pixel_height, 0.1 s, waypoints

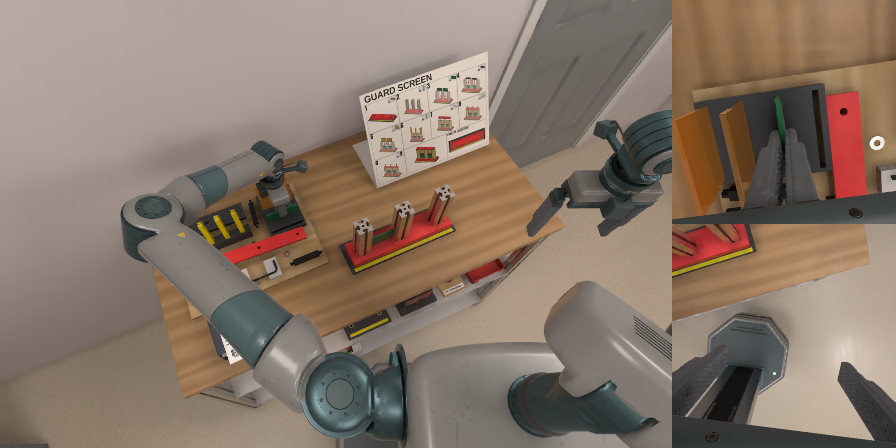R 434 706 352, 0 100 0, 100 0 -1, 128. L -191 1033 587, 0 100 1, 40 1 -92, 5. Base. Camera 1084, -3 89 46, 100 3 0

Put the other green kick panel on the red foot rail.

R567228379499500501500 L281208063500499500495 B500499499
